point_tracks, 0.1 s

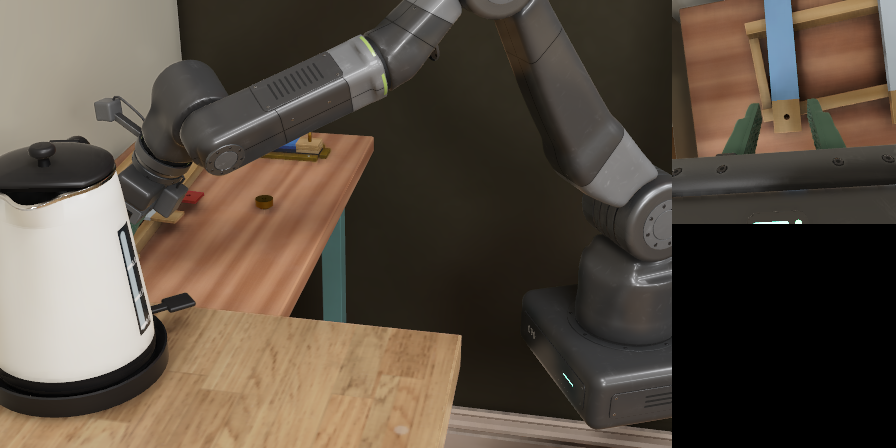R -274 16 1273, -49 70 52, 30 -43 85, 46. Camera 620, -2 -90 -44
0: (155.1, 166.4, 1.210)
1: (104.0, 247.4, 1.245)
2: (129.5, 224.6, 1.301)

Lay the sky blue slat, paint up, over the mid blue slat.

0: (156.3, 173.6, 1.215)
1: (105.5, 254.0, 1.250)
2: (130.7, 231.1, 1.306)
